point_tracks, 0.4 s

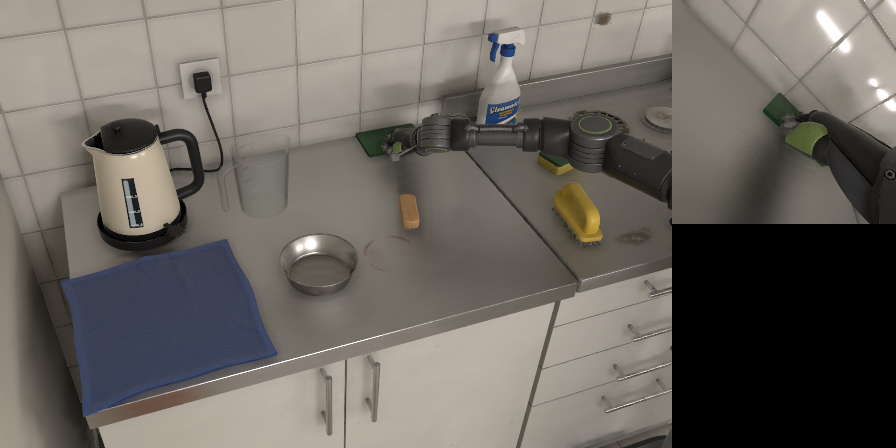R 148 -143 1719, -6 64 76, -30 -74 60, 24, tips 44 84 79, 27 119 99, 6 130 101, -15 121 99, -33 98 90. Camera 976, 0 -77 -64
0: (405.6, 123.2, 1.627)
1: (402.0, 168.3, 1.705)
2: (395.2, 155.1, 1.732)
3: (0.044, 0.084, 0.079)
4: (0.027, 0.119, 0.099)
5: (0.006, 0.130, 0.101)
6: (-0.015, 0.121, 0.099)
7: (-0.033, 0.098, 0.090)

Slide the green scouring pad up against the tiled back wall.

0: (407.5, 114.3, 1.612)
1: (403.6, 160.3, 1.690)
2: (396.3, 147.5, 1.716)
3: (0.043, 0.084, 0.078)
4: (0.027, 0.120, 0.099)
5: (0.006, 0.129, 0.101)
6: (-0.015, 0.120, 0.099)
7: (-0.030, 0.098, 0.090)
